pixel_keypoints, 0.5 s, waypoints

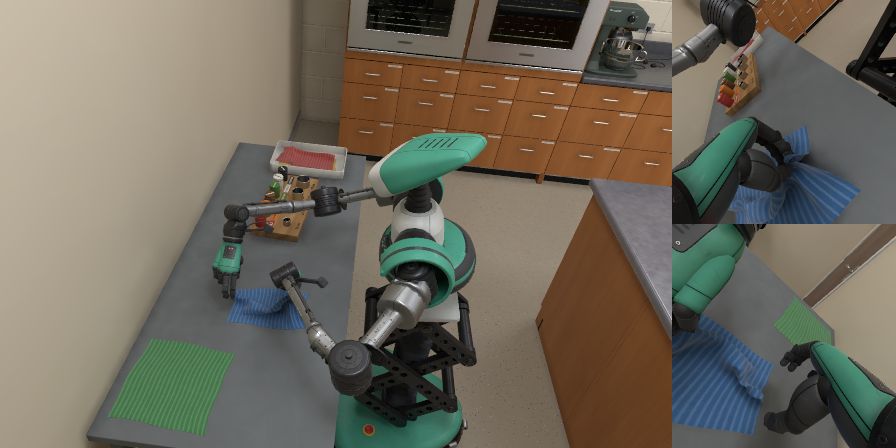R -311 185 1514, -11 78 61, -10 61 -79, 70, tips 15 5 124, 24 89 125, 6 89 125, -10 40 66, -21 39 60. L -133 224 1524, -11 78 62, -9 61 -78, 0, tips 14 -42 122, 24 -55 125, 6 -55 124, -10 -43 56, -22 -42 51. Base. Camera 1190, 7 -78 -62

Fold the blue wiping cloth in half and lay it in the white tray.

R399547498403573501396608496t500500500i500500500m500500500r500500500l500500500 L464567500t502488495i499507498m500506497r500501500l500500500 B500500500
